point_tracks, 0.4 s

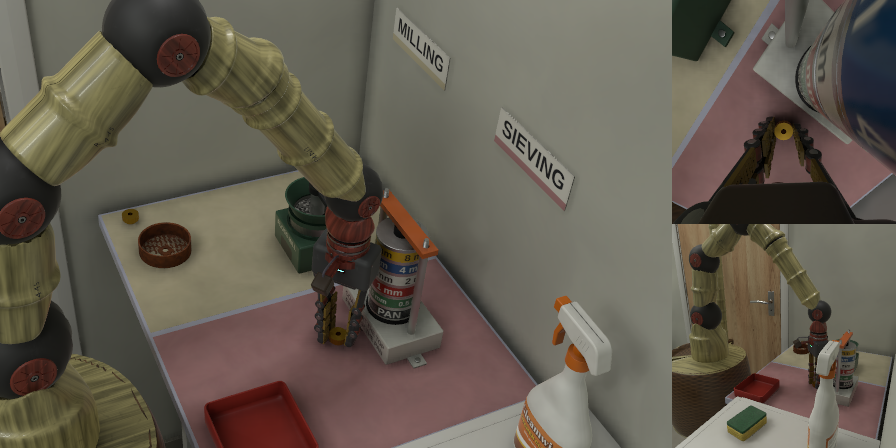R 5 167 1461, -7 76 64, 91 31 -27, 28. Camera 1088, 7 -77 -64
0: (343.8, 273.3, 1.384)
1: (324.2, 323.8, 1.467)
2: (351.8, 334.2, 1.454)

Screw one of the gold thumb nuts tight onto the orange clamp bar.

0: (344.4, 268.7, 1.378)
1: (326.3, 320.3, 1.461)
2: (350.5, 329.4, 1.449)
